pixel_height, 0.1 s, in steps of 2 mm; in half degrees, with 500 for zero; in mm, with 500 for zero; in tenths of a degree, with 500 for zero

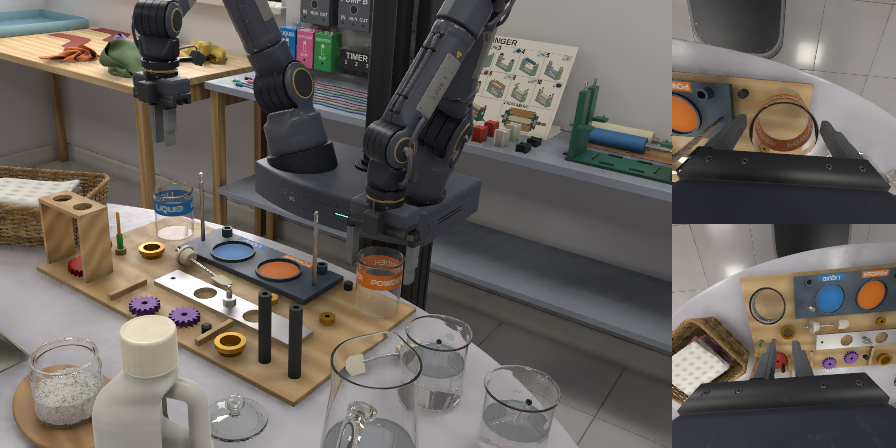R -315 413 1309, 0 100 -1, 81 0 -59, 22. L 103 561 1088, 0 100 0, 81 0 -59, 106. Base. Camera 1385, 2 41 91, 100 -5 0

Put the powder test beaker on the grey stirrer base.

R163137486 L379265412500500500460 B500500500
